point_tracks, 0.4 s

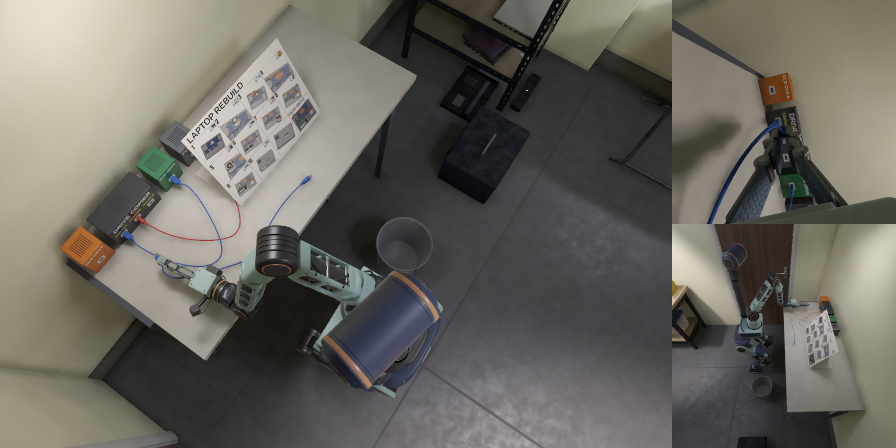R -488 110 1463, -88 -39 28, -14 -34 -93, 9. Base. Camera 1501, 0 -33 -94
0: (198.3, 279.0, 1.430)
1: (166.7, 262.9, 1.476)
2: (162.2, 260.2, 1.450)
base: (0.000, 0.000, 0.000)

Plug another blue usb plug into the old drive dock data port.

0: (181.3, 276.2, 1.438)
1: (143.4, 270.8, 1.465)
2: (140.3, 268.8, 1.446)
